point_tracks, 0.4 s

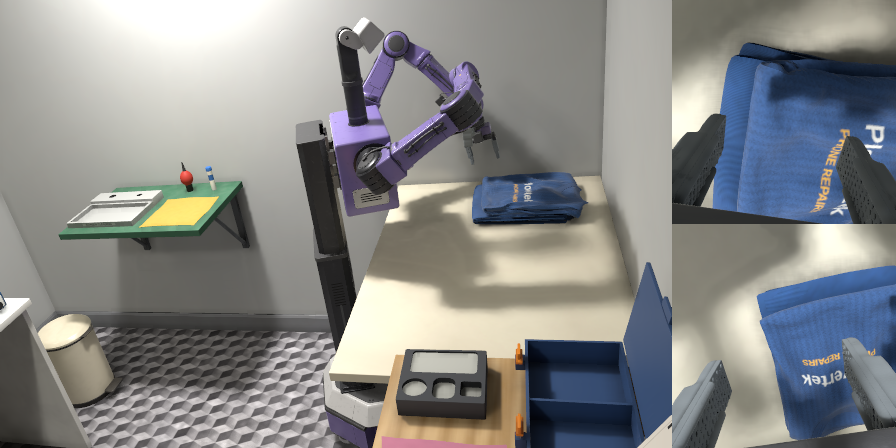R 445 -288 2058, 17 87 45, 25 -49 84, 83. L 548 -245 2269, 35 85 39, 91 -21 -35, 83. Base. Camera 1068, -17 -88 -45
0: (465.4, 102.2, 2.003)
1: (467.1, 142.5, 2.015)
2: (469.3, 131.2, 2.101)
10: (475.4, 126.7, 2.222)
11: (497.8, 152.9, 2.251)
12: (470.0, 159.8, 2.287)
base: (0.000, 0.000, 0.000)

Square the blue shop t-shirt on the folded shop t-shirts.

0: (468.1, 112.0, 2.014)
1: (466.4, 151.9, 2.033)
2: (475.7, 140.4, 2.105)
10: (476.3, 128.6, 2.225)
11: (497.4, 155.4, 2.255)
12: (470.7, 161.4, 2.289)
